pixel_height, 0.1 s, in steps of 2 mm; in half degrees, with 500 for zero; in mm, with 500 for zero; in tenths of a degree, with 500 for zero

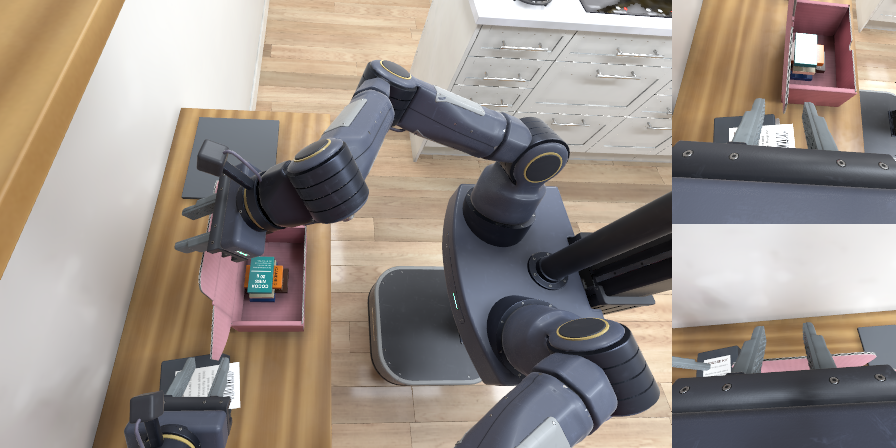R -170 417 187, -82 57 -1, -1 0 100, 40. L -159 557 19, 0 71 71, 100 0 0, 40. Base. Camera 1614, 6 90 43, 100 -7 0

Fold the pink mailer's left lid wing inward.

R189230594500500500500 L211356520500500500500 B500500500
